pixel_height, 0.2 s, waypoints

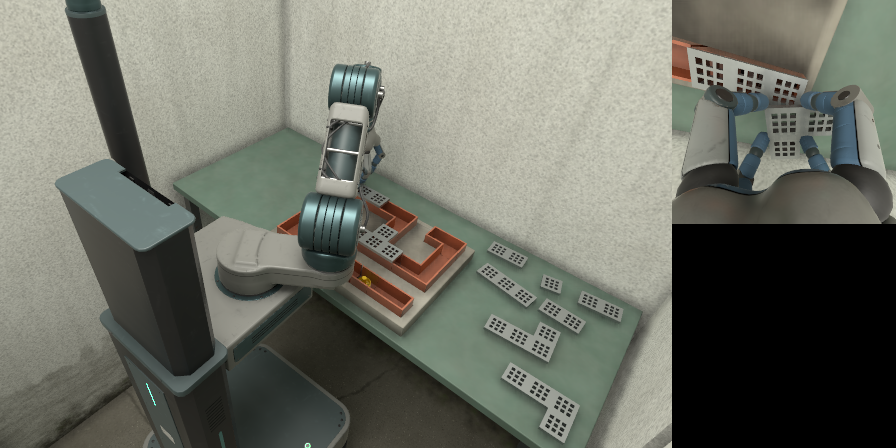R 109 761 1109, 0 100 1, -33 -1 94, 66, tips 0 -40 156, 42 0 157, 0 46 157, -43 0 157. Base. Camera 857, 4 66 75, 100 -6 0

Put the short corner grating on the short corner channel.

R368178096499462501485t500504499i487502496m500482495r513502497 B500500500
